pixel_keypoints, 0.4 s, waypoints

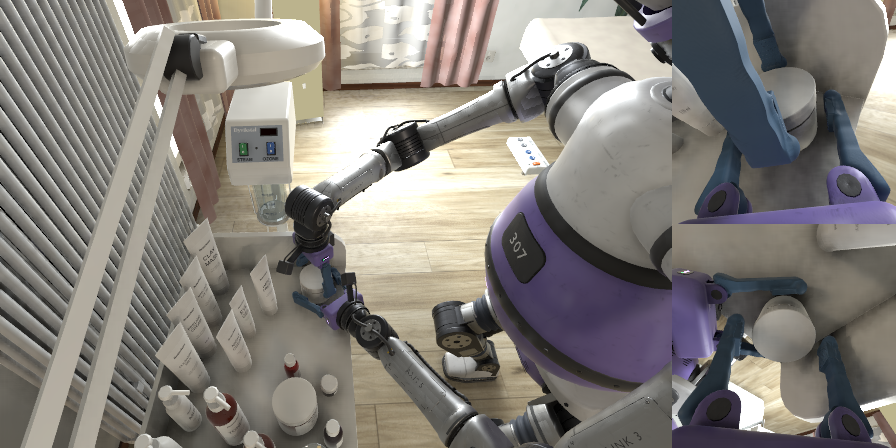R -46 115 846, 1 69 72, -60 -57 56, 92. L -44 144 875, -59 -35 72, 78 -46 42, 92. Camera 1435, -1 -69 -73

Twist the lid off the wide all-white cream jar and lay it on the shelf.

R477522500488591514470560487 L512631500492579491467603510
